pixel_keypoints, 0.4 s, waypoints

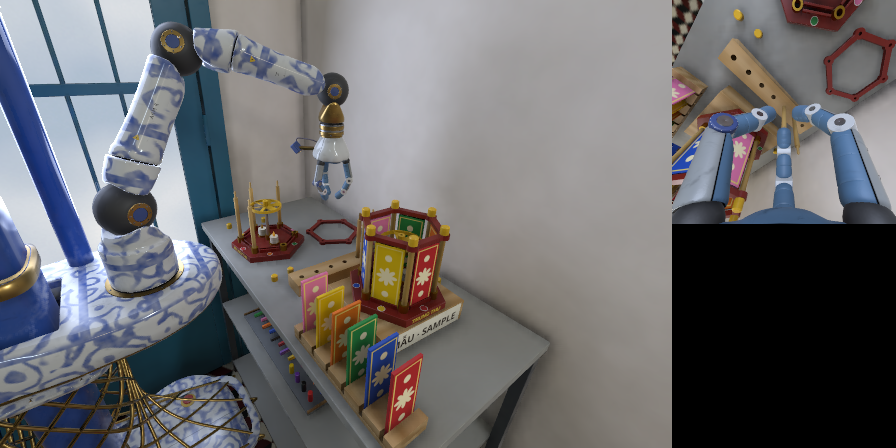R -15 -82 852, -3 89 45, 63 -34 70, 23, tips 0 -19 146, 17 10 146, -17 10 147. Base. Camera 542, 2 -89 -46

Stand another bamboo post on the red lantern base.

R526404502518475499529466505t500499500i499500500m500500500 B500500500
